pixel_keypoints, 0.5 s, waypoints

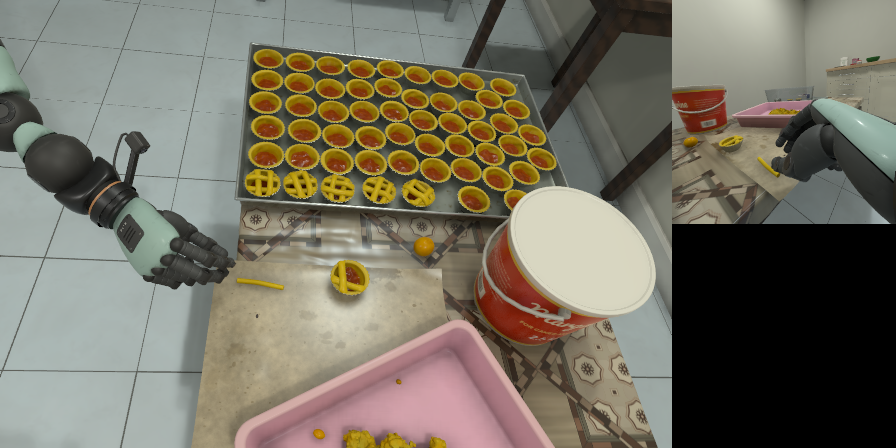R -157 48 620, 70 38 61, 39 51 -76, 14, tips 15 32 125, 22 62 125, 5 61 125, -11 40 66, -27 37 60. Camera 1169, 13 -55 -83

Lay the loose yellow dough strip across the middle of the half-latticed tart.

R335529567407567554411585562t500500500i500500500m500500500r500500500l500500500
